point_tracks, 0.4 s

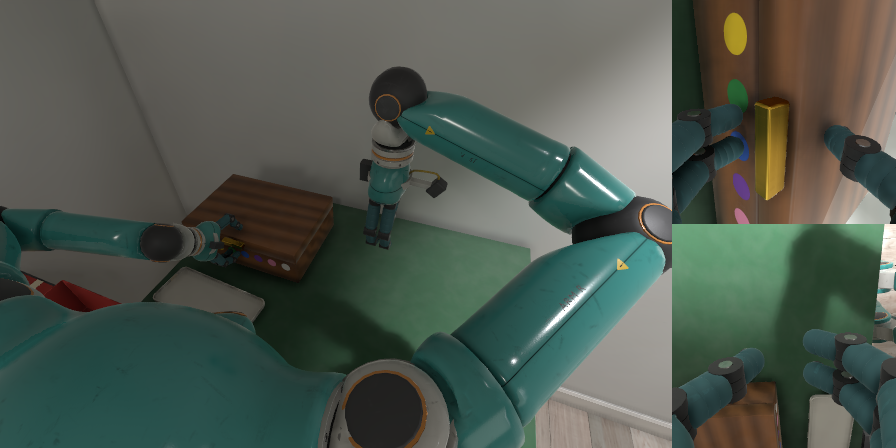R 84 13 583, 3 73 68, -39 63 -67, 24, tips 0 -21 146, 12 20 146, -12 20 147. L -257 41 854, 29 2 96, 24 -97 -5, 51, tips 0 34 145, 12 -34 147, -12 -34 147. Base. Camera 1479, -3 -73 -68
0: (389.2, 172.6, 0.501)
1: (387.1, 222.4, 0.597)
2: (379.5, 239.0, 0.568)
3: (0.000, -0.021, 0.146)
4: (0.012, 0.020, 0.146)
5: (-0.012, 0.020, 0.147)
10: (202.1, 240.2, 0.740)
11: (236.9, 225.5, 0.853)
12: (230.7, 252.6, 0.856)
13: (0.000, 0.034, 0.145)
14: (0.012, -0.034, 0.147)
15: (-0.012, -0.034, 0.147)
base: (0.000, 0.000, 0.000)

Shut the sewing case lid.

0: (389.1, 172.5, 0.501)
1: (387.0, 222.4, 0.597)
2: (379.5, 238.8, 0.568)
4: (0.012, 0.020, 0.147)
10: (202.2, 240.1, 0.740)
11: (240.3, 211.1, 0.851)
12: (227.5, 266.8, 0.858)
13: (0.000, 0.074, 0.146)
14: (0.012, -0.071, 0.147)
15: (-0.012, -0.072, 0.147)
